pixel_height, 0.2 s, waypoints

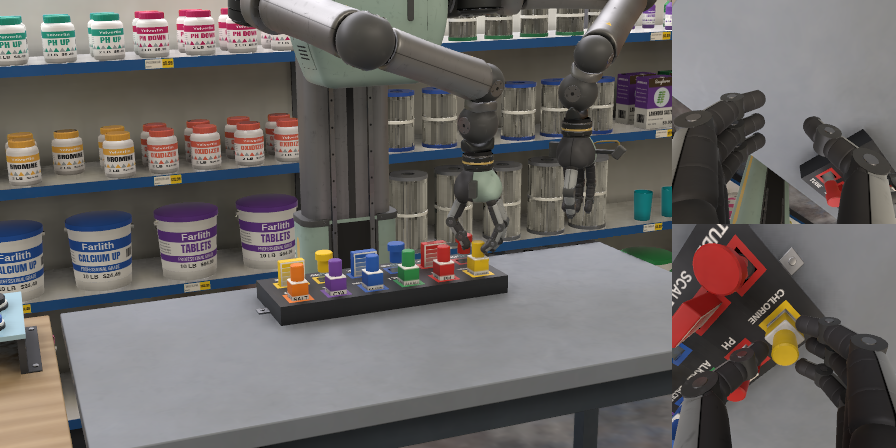R 263 511 1791, 1 100 0, 94 -1 -33, 34, tips 0 -24 144, 23 19 146, 0 28 148, -23 17 145. L 473 469 1889, 0 100 -1, -43 -1 -90, 36, tips 0 28 145, 23 -26 147, 0 -26 147, -23 -25 147. Base. Camera 608, -1 25 97, 100 3 0

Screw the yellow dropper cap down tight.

R474232117500500500498t500497501i500503501m500497499r500506501 L573206140500500500499t500500500i500500500m500500500r500500500 B500500500
